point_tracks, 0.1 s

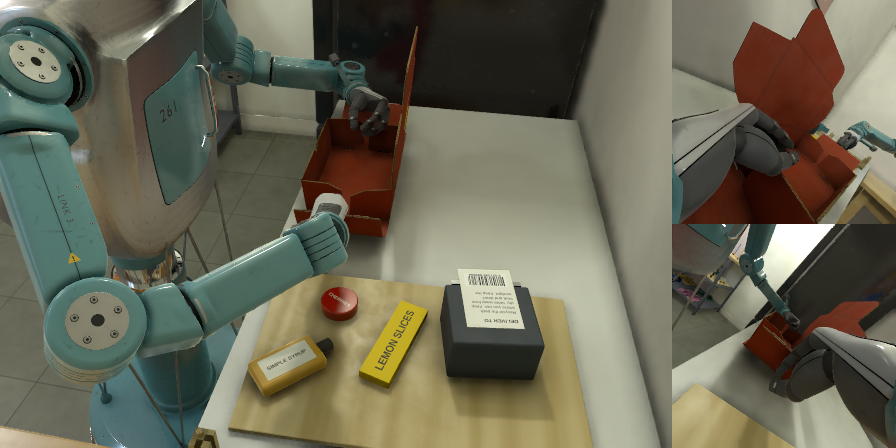R -8 23 956, 8 46 89, 17 -88 44, 4, tips 15 33 124, 16 59 125, 6 44 74. L 49 -204 1207, -39 71 -58, -90 -15 41, 7, tips 19 -38 123, 21 -60 125, 5 -61 125. Base. Camera 675, -1 -78 -63
0: (323.0, 201.5, 0.850)
1: (328.8, 243.1, 0.951)
2: (331.3, 230.5, 0.962)
3: (0.015, 0.033, 0.124)
4: (0.016, 0.059, 0.125)
5: (0.006, 0.044, 0.074)
10: (377.9, 93.3, 1.277)
11: (352.6, 125.9, 1.213)
12: (364.4, 126.9, 1.202)
13: (0.019, -0.038, 0.123)
14: (0.021, -0.060, 0.125)
15: (0.005, -0.061, 0.125)
base: (0.000, 0.000, 0.000)

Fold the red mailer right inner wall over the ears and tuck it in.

0: (325.2, 191.0, 0.857)
1: (331.6, 229.0, 0.963)
2: (334.5, 213.0, 0.973)
3: (0.015, 0.029, 0.124)
4: (0.015, 0.067, 0.125)
5: (0.006, 0.044, 0.075)
10: (376.9, 96.4, 1.282)
11: (350.6, 128.3, 1.217)
12: (364.4, 129.6, 1.204)
13: (0.015, -0.034, 0.124)
15: (0.004, -0.061, 0.125)
